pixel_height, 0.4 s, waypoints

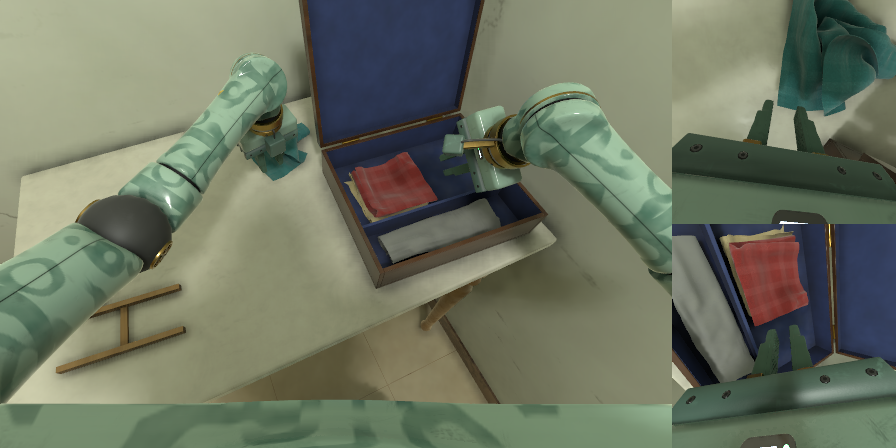R 200 424 389, -25 83 50, -29 -56 78, 16. L -139 513 475, -9 99 13, 82 0 58, 29. Base. Head 0 58. Camera 566, 0 85 53, 100 0 0

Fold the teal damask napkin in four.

R449163142499500500500 L271161041498487498500 B500500500 E502500
